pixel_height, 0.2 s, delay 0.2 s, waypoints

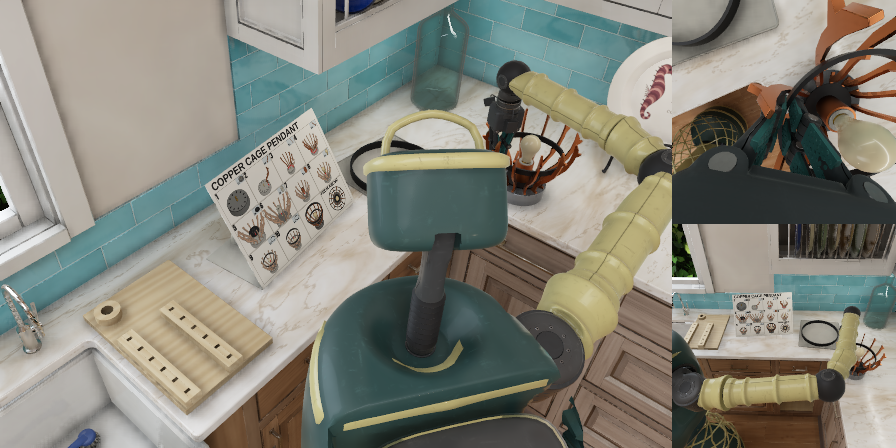R 467 988 1423, 1 100 0, 98 -1 18, 7. Base. Camera 1143, 1 66 75, 100 -1 0

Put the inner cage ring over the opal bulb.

R497152152500499501493 B500500499
